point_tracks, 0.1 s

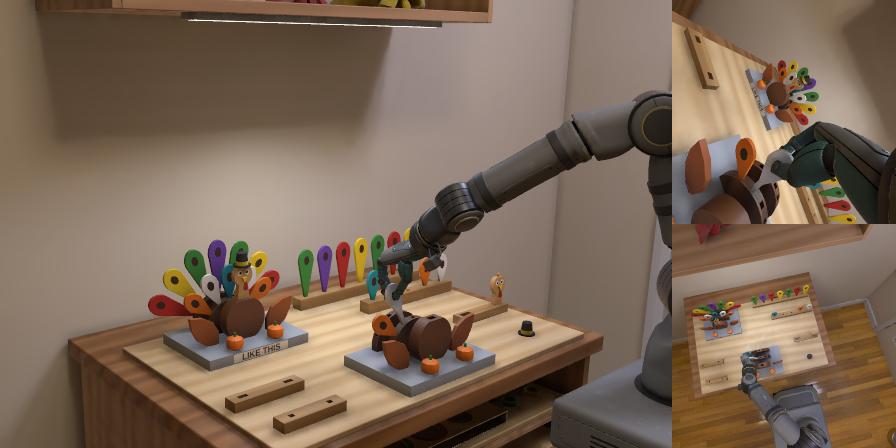R 104 121 1364, 5 87 48, -86 -21 47, 0, tips 15 39 103, 18 54 108, 2 48 106. Base. Camera 1464, 2 -97 -23
0: (394.5, 232.7, 1.306)
1: (400.4, 294.4, 1.359)
2: (390.0, 291.4, 1.369)
3: (0.015, 0.039, 0.103)
4: (0.018, 0.054, 0.108)
5: (0.002, 0.048, 0.106)
base: (0.000, 0.000, 0.000)

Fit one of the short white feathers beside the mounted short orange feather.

0: (395.6, 236.2, 1.309)
1: (401.4, 297.6, 1.363)
2: (391.1, 294.6, 1.372)
3: (0.016, 0.056, 0.093)
4: (0.018, 0.044, 0.106)
5: (0.003, 0.039, 0.102)
